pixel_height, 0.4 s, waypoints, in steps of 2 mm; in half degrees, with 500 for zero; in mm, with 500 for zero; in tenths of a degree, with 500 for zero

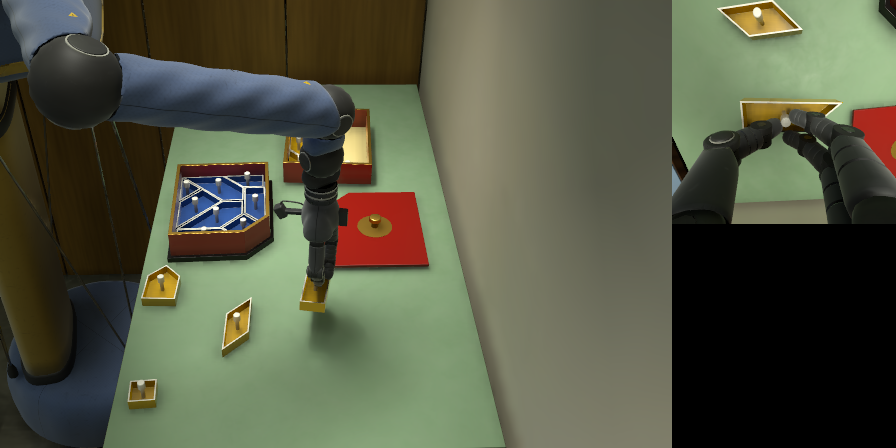R -11 1026 1135, 0 100 -4, 14 4 99, 3, tips 0 -13 176, 15 15 179, -15 9 177. Base. Camera 1955, 1 62 78, 100 -2 0

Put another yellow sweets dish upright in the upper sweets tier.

R327239465500436503497t500503499i500494498m500499501
